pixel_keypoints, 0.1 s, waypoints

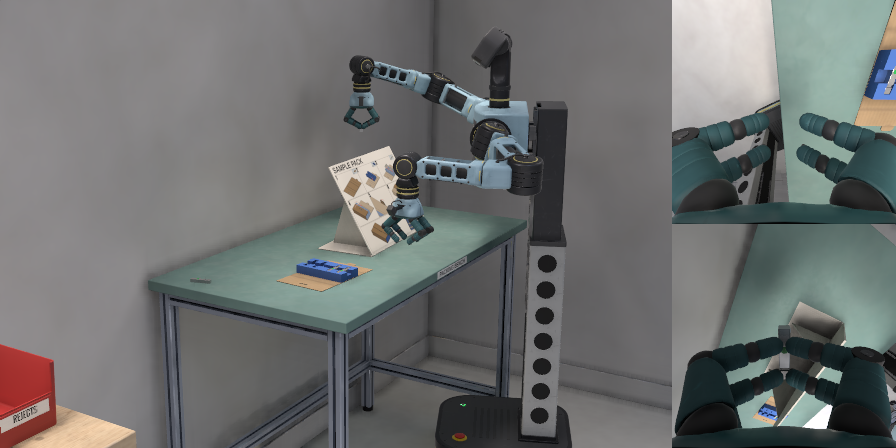R 88 -319 3250, 0 97 26, 100 1 -7, 1, tips 19 -8 108, 19 9 108, -19 9 108, -19 -8 108. L 192 57 2578, 0 97 25, -80 -15 58, 25, tips 19 21 109, 19 -21 108, -19 -21 109, -19 21 109. Base. Camera 1684, -1 -97 -25

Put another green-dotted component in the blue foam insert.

R527303491525356490529356491t500505496i500491493m500491493r500508494 L570466500563529499575532501t500500500i500500500m500500500r500500500 B500500500
